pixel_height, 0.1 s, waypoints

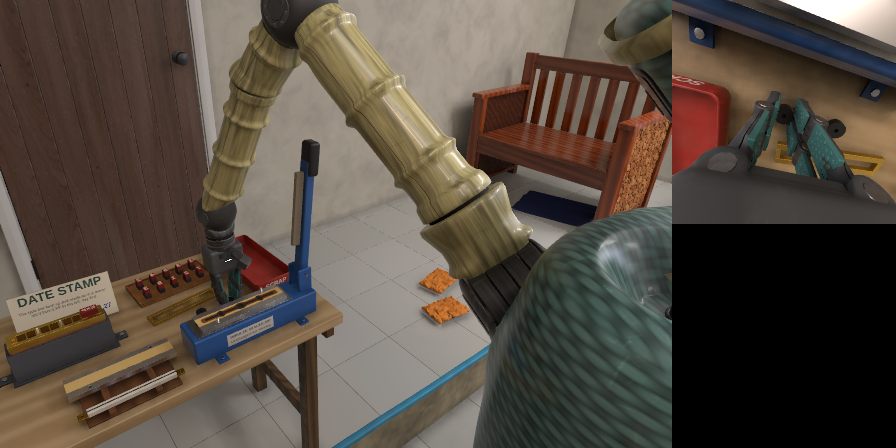R -256 671 913, 1 100 1, -79 2 -61, 20. Base. Camera 695, 0 46 89, 100 0 0

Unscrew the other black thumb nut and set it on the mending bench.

R228296024500500500514 B500500500
